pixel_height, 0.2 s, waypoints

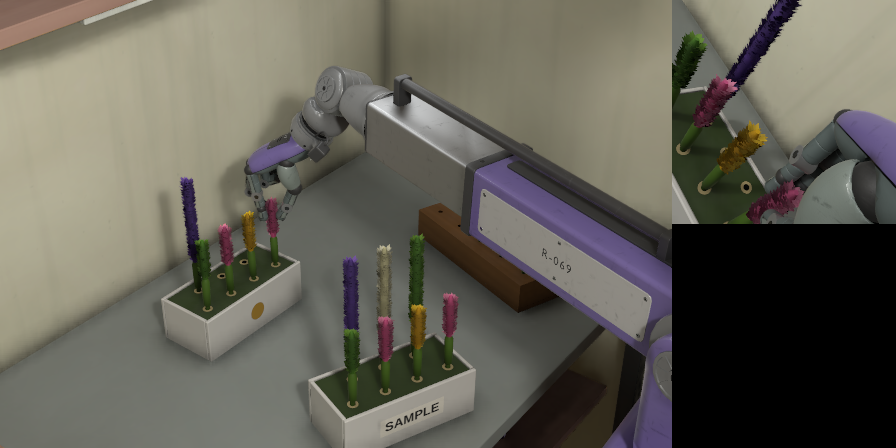R -112 819 1396, 0 100 0, -97 0 25, 8, tips 14 35 121, 23 59 122, 6 57 123, -8 29 64, -17 31 56. Camera 986, -1 52 86, 100 2 0

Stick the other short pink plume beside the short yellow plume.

R271211166500500500502t501499500i500501500m500501500r500500499l500500501
